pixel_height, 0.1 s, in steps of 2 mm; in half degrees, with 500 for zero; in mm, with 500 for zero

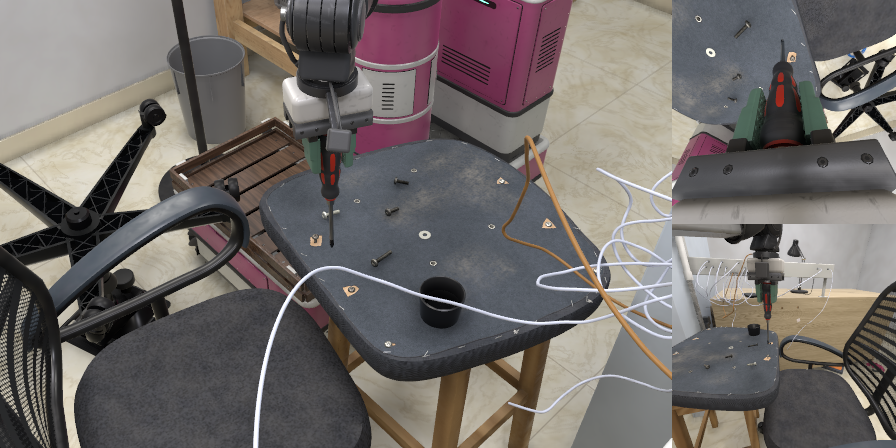R -15 546 702, 0 100 0, -95 0 -31, 30. Camera 1399, -1 69 73, 100 1 0

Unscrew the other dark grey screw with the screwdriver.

R332157427500561499470
